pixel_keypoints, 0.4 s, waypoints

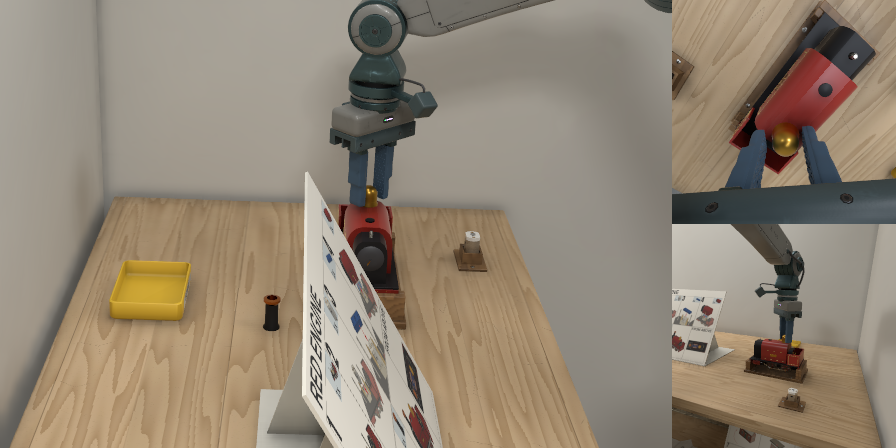R 43 -42 1463, -5 91 41, -71 25 -65, 33. Camera 1499, 5 -91 -40

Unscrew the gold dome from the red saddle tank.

R538321499552454486512449512
